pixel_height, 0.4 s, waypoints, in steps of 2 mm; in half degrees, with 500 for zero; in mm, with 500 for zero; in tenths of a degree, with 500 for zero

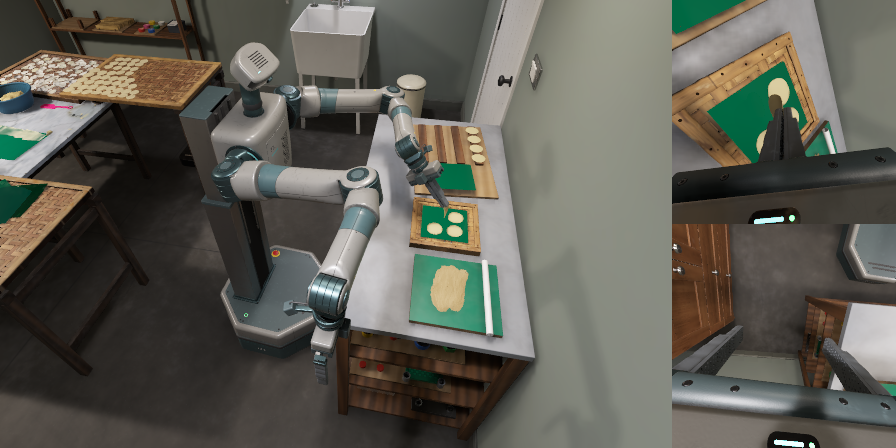R -26 922 438, 0 100 0, 26 0 96, 128. L 388 1017 1068, 58 75 -33, 64 -67 -38, 2. Base. Camera 1971, -1 72 69, 100 1 0

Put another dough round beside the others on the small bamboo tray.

R330351525500500500500 L429206457500501500502 B500500501
